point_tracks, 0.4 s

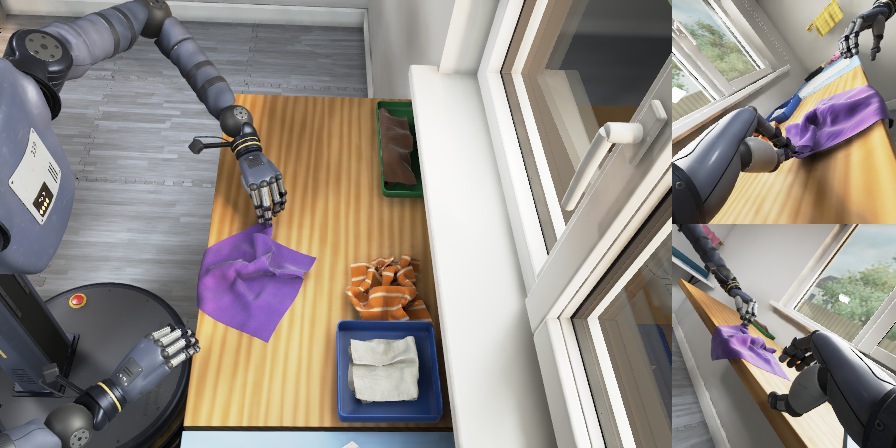R -290 224 1105, 43 1 90, 51 -83 -23, 46, tips 15 16 124, 21 77 126, 4 77 125, -12 78 122, -27 80 109. L -154 -15 1302, 20 92 33, -36 -24 90, 0, tips 13 -46 123, 22 -51 126, 9 -53 128, -11 -43 120, -28 -49 109. Base. Camera 1846, 5 -59 -80
0: (126.1, 359.5, 0.997)
1: (166.9, 360.8, 1.113)
2: (183.2, 332.6, 1.098)
3: (0.015, 0.016, 0.124)
4: (0.021, 0.077, 0.126)
5: (0.004, 0.077, 0.125)
6: (-0.012, 0.078, 0.122)
7: (-0.027, 0.080, 0.109)
10: (248.7, 162.5, 1.263)
11: (261.6, 215.1, 1.311)
12: (264.0, 217.3, 1.293)
13: (0.013, -0.046, 0.123)
14: (0.022, -0.051, 0.126)
15: (0.009, -0.053, 0.128)
16: (-0.011, -0.043, 0.120)
17: (-0.028, -0.049, 0.109)
base: (0.000, 0.000, 0.000)

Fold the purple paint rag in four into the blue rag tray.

0: (126.2, 359.5, 0.997)
1: (166.9, 360.9, 1.113)
2: (183.3, 332.7, 1.098)
4: (0.021, 0.077, 0.125)
10: (267.5, 160.1, 1.266)
11: (276.7, 213.0, 1.315)
12: (278.6, 215.5, 1.297)
13: (0.020, -0.081, 0.102)
14: (0.018, -0.027, 0.114)
15: (0.005, -0.038, 0.119)
base: (0.000, 0.000, 0.001)
